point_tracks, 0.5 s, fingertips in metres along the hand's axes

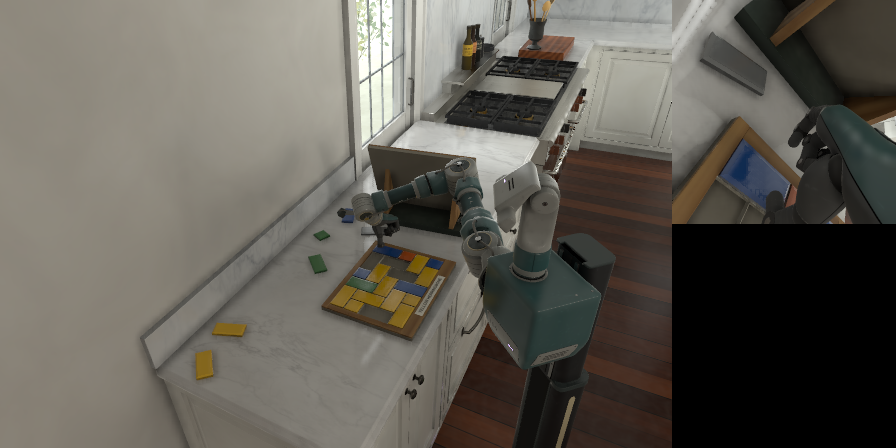R 180 62 1796, 30 86 41, 45 -51 73, 33, tips 16 13 110, 15 80 110, 6 43 72, -10 40 62, -21 39 57. Base. Camera 1110, -6 -83 -55
0: (377.2, 210.8, 1.746)
1: (383.4, 244.6, 1.776)
2: (389.1, 236.5, 1.815)
3 thumb: (0.016, 0.013, 0.110)
4 index: (0.015, 0.080, 0.110)
5 middle: (0.006, 0.043, 0.072)
6 ring: (-0.010, 0.040, 0.062)
7 little: (-0.021, 0.039, 0.057)
base: (0.000, 0.000, 0.000)

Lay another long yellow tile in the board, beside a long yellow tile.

0: (367.8, 196.2, 1.805)
1: (375.5, 227.3, 1.849)
2: (376.7, 218.7, 1.891)
3 thumb: (0.015, 0.014, 0.110)
5 middle: (0.006, 0.044, 0.074)
6 ring: (-0.010, 0.040, 0.065)
7 little: (-0.021, 0.039, 0.059)
